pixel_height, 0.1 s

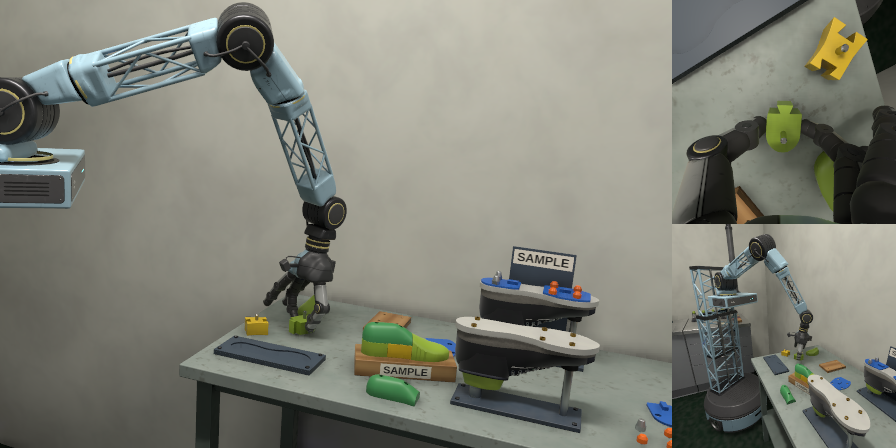R -45 591 1607, -13 99 -7, -62 -3 78, 40, tips 0 -34 175, 30 117 164, 0 30 177, -30 117 164. Camera 629, 1 21 98, 100 -7 0

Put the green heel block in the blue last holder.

R301309060500496500485t500509498i500492506m500487497r500492506
